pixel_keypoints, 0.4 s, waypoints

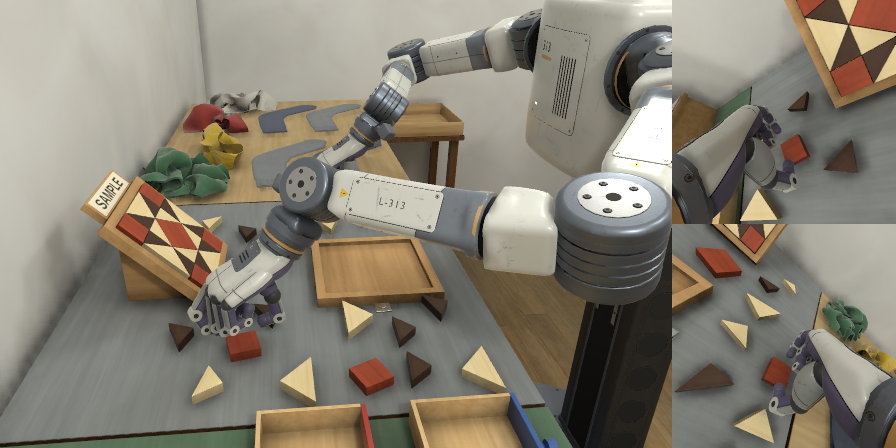R -1 -50 1166, 0 90 43, -99 5 -11, 28, tips 16 17 107, 16 77 108, 6 44 74, -10 40 66, -22 39 60. L -126 144 734, 0 90 43, 95 -14 29, 29, tips 16 -17 107, 16 -77 108, 6 -43 75, -10 -40 66, -22 -39 59. Camera 475, 0 -90 -43

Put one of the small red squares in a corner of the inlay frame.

R498392505511471505485473505t500500500i500500500m500500500r500500500l500500500 L398542500421655499389664501t500500500i499500500m500500500r500500500l500500500
